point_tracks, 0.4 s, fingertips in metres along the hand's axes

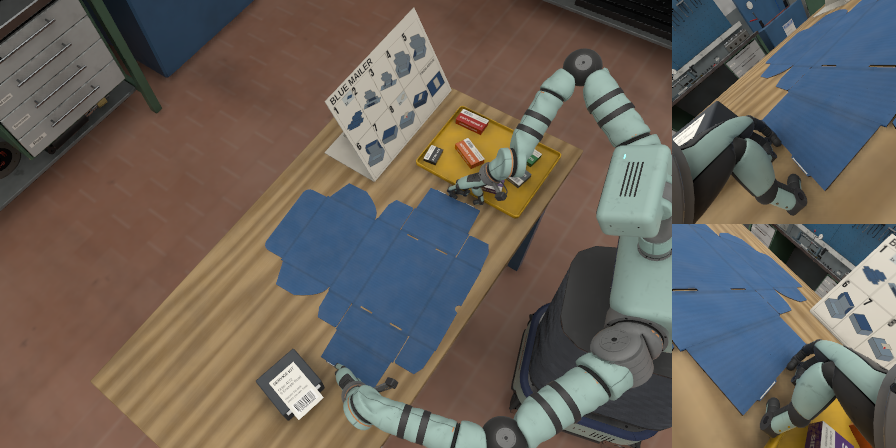R 369 -64 1628, 6 63 77, -92 -26 28, 28, tips 13 11 91, 13 67 91, 6 36 62. L 45 392 1413, 24 37 90, 70 57 -43, 28, tips 13 -11 90, 13 -67 91, 5 -37 63. Base. Camera 1423, -10 -48 -87
0: (469.0, 171.3, 1.536)
1: (472.1, 202.7, 1.622)
2: (455.4, 198.5, 1.635)
3 thumb: (0.013, 0.011, 0.091)
4 index: (0.013, 0.067, 0.091)
5 middle: (0.006, 0.036, 0.062)
10: (341.8, 374.3, 1.306)
11: (360.0, 387.4, 1.403)
12: (346.1, 374.0, 1.424)
13 thumb: (0.013, -0.011, 0.090)
14 index: (0.013, -0.067, 0.091)
15 middle: (0.005, -0.037, 0.063)
base: (0.000, 0.000, 0.000)

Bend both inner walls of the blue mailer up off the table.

0: (469.5, 169.8, 1.532)
1: (472.0, 202.8, 1.615)
2: (455.0, 198.6, 1.628)
3 thumb: (0.012, 0.011, 0.090)
4 index: (0.012, 0.069, 0.093)
10: (340.7, 373.5, 1.302)
11: (360.5, 384.7, 1.400)
12: (346.6, 371.0, 1.420)
13 thumb: (0.012, -0.011, 0.091)
15 middle: (0.005, -0.037, 0.062)
